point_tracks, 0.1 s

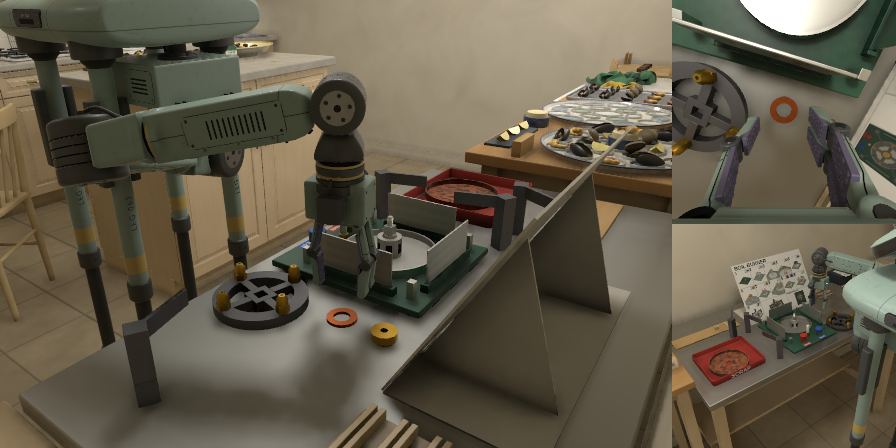R 8 74 761, 2 91 40, 93 13 -34, 58. Base. Camera 445, -2 -92 -40
0: (339.6, 196.5, 0.712)
1: (315.4, 270.8, 0.774)
2: (366.9, 280.0, 0.748)
base: (0.000, 0.000, 0.000)

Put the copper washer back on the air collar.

0: (339.9, 214.6, 0.723)
1: (316.0, 286.7, 0.784)
2: (366.8, 296.4, 0.757)
